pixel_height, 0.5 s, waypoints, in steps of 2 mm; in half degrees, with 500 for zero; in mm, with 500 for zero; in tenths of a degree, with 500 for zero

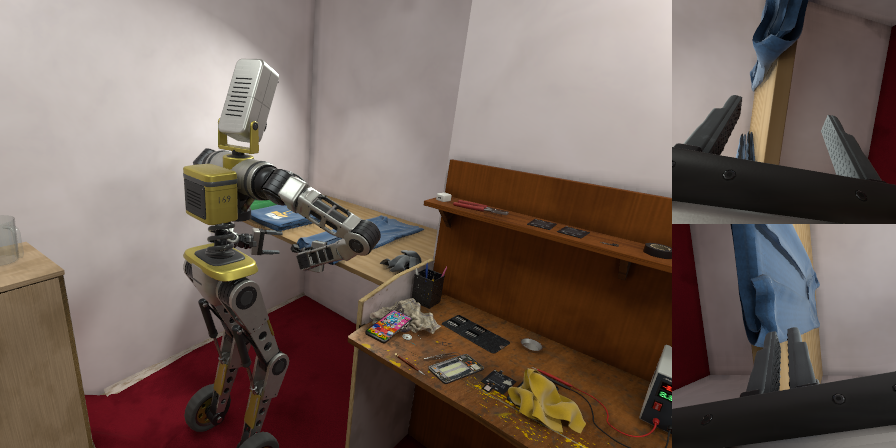R -1 614 1448, 32 25 91, 8 -97 23, 9. L -221 672 1675, 92 14 35, -13 99 -4, 80. Base. Camera 1492, 2 32 95, 100 -6 0

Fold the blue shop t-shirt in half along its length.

R325258426509500498540 L284245410501500498503
